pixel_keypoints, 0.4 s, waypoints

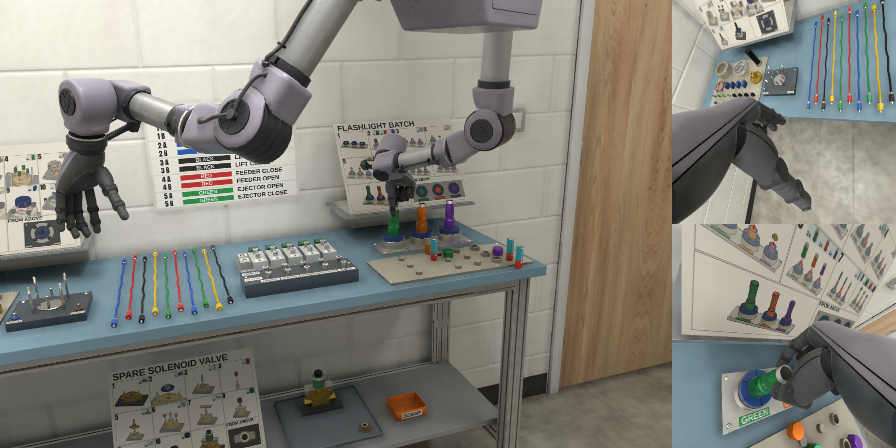R 177 -41 1623, 1 96 27, 36 -26 90, 11, tips 14 27 124, 22 62 125, 5 45 63, -12 43 56, -28 40 51. L -423 -4 1002, 35 94 7, 76 -23 -60, 96, tips 15 12 123, 26 -105 124, 5 -106 125, -16 -106 122, -40 -102 103. Base. Camera 1402, -3 -96 -28

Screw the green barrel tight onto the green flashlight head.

R557419498555479503559477495t503510497i499490497m500500500r500500500l500500500 L247404500288484500256506500 B500500500
